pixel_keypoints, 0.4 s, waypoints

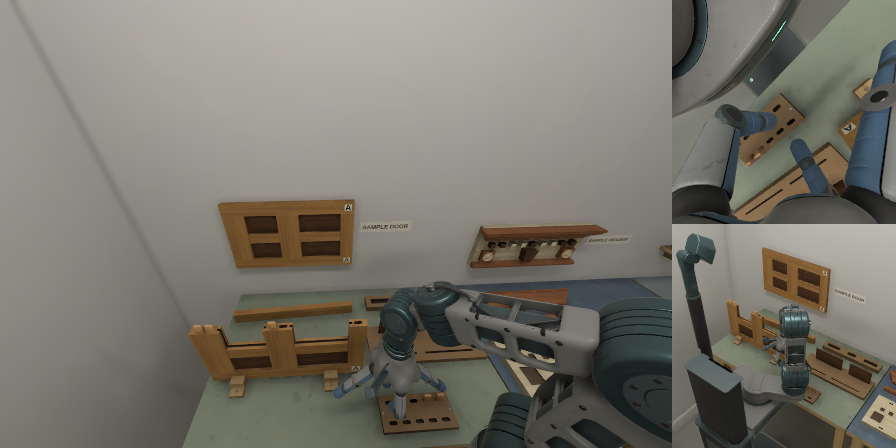R 129 405 537, 0 91 42, -6 -42 91, 30, tips 0 -25 157, 124 0 138, 0 24 158, -124 0 138. Base. Camera 783, 0 -86 -52

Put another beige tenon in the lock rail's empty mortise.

R598697661596760635588732627t500500500i500500500m500500499r501500500 B500500500
